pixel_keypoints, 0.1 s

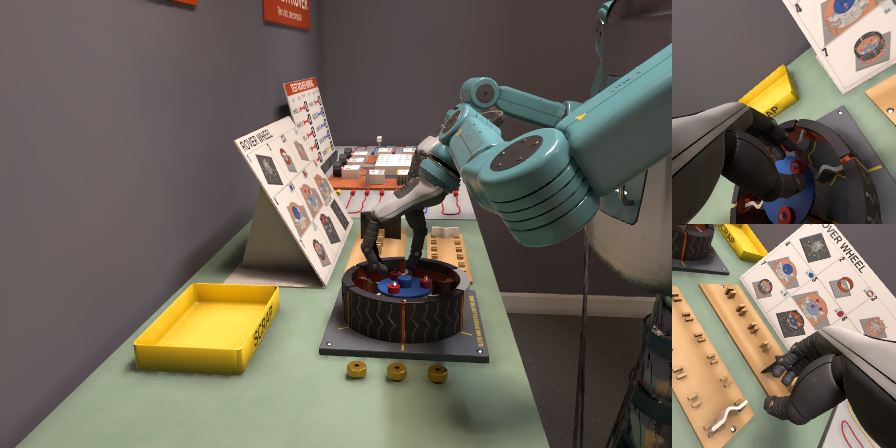R 212 -79 1273, 2 96 28, -98 8 -20, 24, tips 15 27 124, 24 66 125, 6 66 125. L 93 60 910, 2 96 28, 99 -6 11, 30, tips 15 -24 124, 24 -69 125, 6 -69 126. Base. Camera 387, -2 -96 -27

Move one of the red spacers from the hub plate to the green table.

R597361500607443501585445500t500500500i500500500m500500500 L559455504575565504542568503t500501500i500499500m500500500 B500500500
